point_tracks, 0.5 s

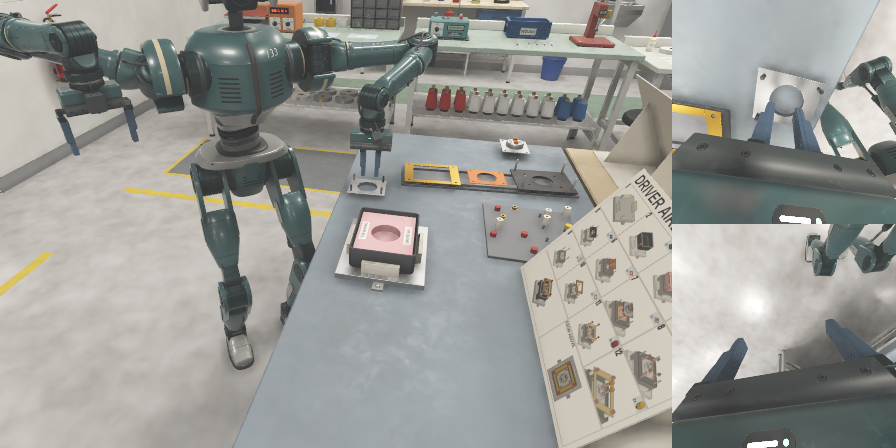R -502 -178 923, -1 83 56, 79 -34 51, 110. L 96 -149 1198, 0 84 54, -99 -9 14, 26. Base. Camera 604, 1 -83 -56
0: (87.0, 85.4, 0.856)
1: (71.5, 148.5, 0.889)
2: (135.3, 134.2, 0.956)
10: (371.0, 129.6, 1.133)
11: (360.7, 169.7, 1.201)
12: (377.0, 171.0, 1.195)
base: (0.000, 0.000, 0.000)

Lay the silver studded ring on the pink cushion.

10: (370.5, 133.1, 1.139)
11: (360.4, 172.8, 1.208)
12: (376.5, 174.0, 1.201)
